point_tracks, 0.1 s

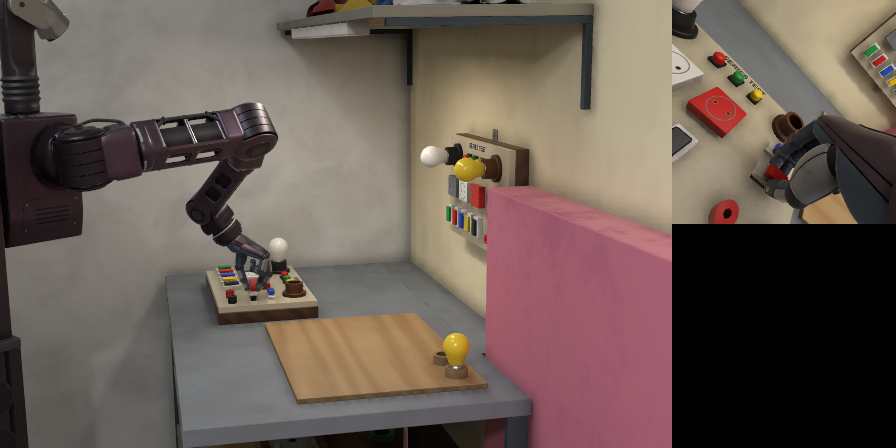R -172 129 2033, 3 99 15, 98 -6 21, 10, tips 12 24 104, 20 46 105, 5 46 105, -9 36 47, -18 35 43. Base. Camera 564, -2 -98 -18
0: (251.3, 228.1, 2.015)
1: (246.7, 284.5, 2.030)
2: (260.6, 283.5, 2.036)
3: (0.012, 0.024, 0.104)
4: (0.020, 0.046, 0.105)
5: (0.005, 0.046, 0.105)
6: (-0.009, 0.036, 0.047)
7: (-0.018, 0.035, 0.043)
base: (0.000, 0.000, 0.000)

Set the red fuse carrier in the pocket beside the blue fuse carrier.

0: (251.7, 230.4, 2.010)
1: (249.1, 286.5, 2.029)
2: (258.5, 285.8, 2.034)
3: (0.013, 0.035, 0.101)
4: (0.019, 0.041, 0.103)
5: (0.005, 0.039, 0.102)
6: (-0.009, 0.037, 0.047)
